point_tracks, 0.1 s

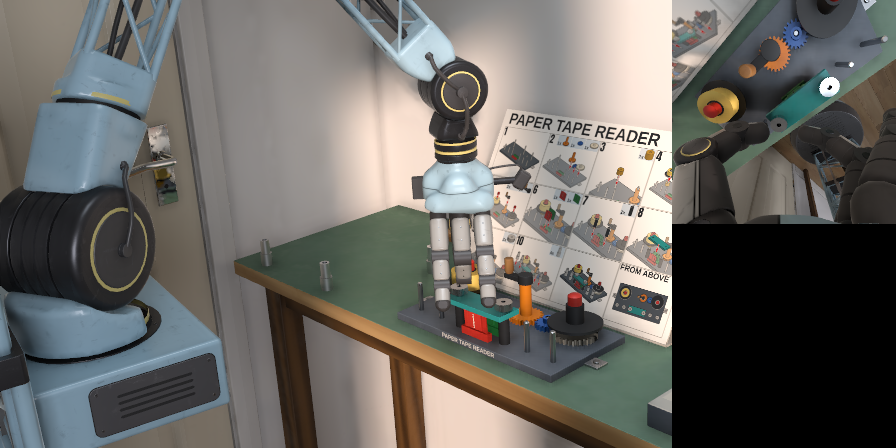R 187 73 1373, 10 94 32, -10 33 -94, 34, tips 0 -30 158, 30 125 157, 0 27 160, -30 120 161. Base. Camera 621, -9 -94 -32
0: (457.5, 194.6, 1.335)
1: (461.5, 265.7, 1.398)
2: (462.7, 279.6, 1.347)
3: (0.000, -0.030, 0.158)
4: (0.030, 0.125, 0.157)
5: (0.000, 0.027, 0.160)
6: (-0.030, 0.120, 0.161)
base: (0.000, 0.000, 0.000)

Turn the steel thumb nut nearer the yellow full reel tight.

0: (452.0, 199.1, 1.344)
1: (455.1, 269.6, 1.408)
2: (458.6, 283.3, 1.357)
6: (-0.030, 0.125, 0.156)
